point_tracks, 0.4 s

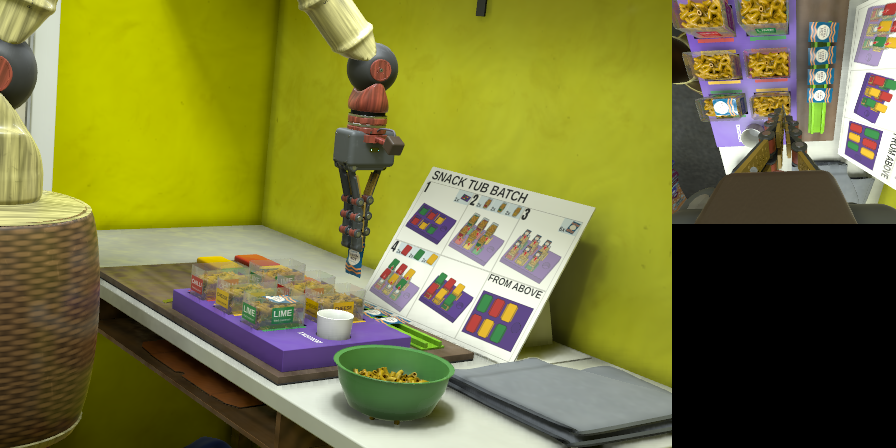R 33 23 1835, -9 98 18, 82 -3 57, 1. Base. Camera 1314, 9 -98 -18
0: (362.0, 164.9, 1.812)
1: (349.8, 237.5, 1.829)
2: (360.3, 237.0, 1.841)
base: (0.000, 0.000, 0.000)

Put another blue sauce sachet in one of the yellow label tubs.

0: (352.6, 191.2, 1.816)
1: (340.9, 263.4, 1.833)
2: (350.8, 262.8, 1.844)
